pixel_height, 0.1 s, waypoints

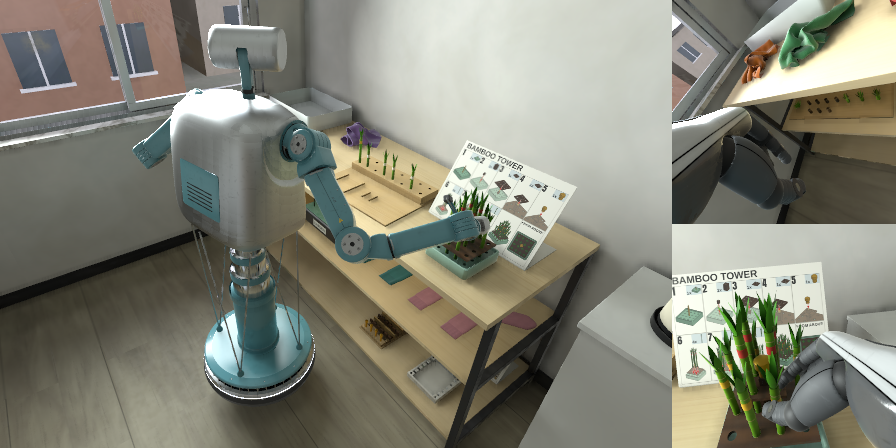R 405 725 1025, -15 71 69, 98 0 22, 11, tips 16 29 125, 16 65 125, 7 44 67. L -481 821 1728, 0 100 0, -6 0 -100, 12, tips 15 -27 124, 15 -67 125, 6 -43 74. Base. Camera 879, 1 57 82, 100 -2 0

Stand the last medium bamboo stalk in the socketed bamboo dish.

R462228154500499499501t500499500i500500500m499499505 L224151058500500500501t500500500i500501500m500500500 B500500500
